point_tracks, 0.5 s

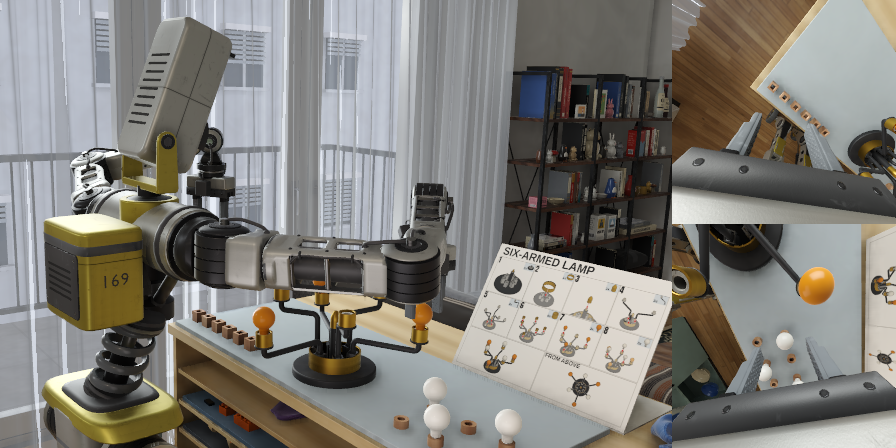R 167 160 1388, -2 98 19, 80 -9 59, 60. L -310 1 1817, -3 98 19, 92 10 -37, 60. Base. Camera 613, 3 -98 -18
0: (426.0, 245.8, 1.366)
1: (407.4, 311.2, 1.365)
2: (438.1, 304.4, 1.412)
10: (209.7, 175.4, 1.795)
11: (223.7, 225.2, 1.802)
12: (195.8, 221.9, 1.832)
base: (0.000, 0.000, 0.000)

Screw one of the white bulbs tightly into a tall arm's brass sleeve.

0: (441.3, 295.7, 1.338)
1: (423.4, 363.0, 1.333)
2: (451.4, 353.6, 1.386)
10: (209.7, 175.3, 1.795)
11: (223.8, 225.1, 1.803)
12: (195.9, 221.8, 1.832)
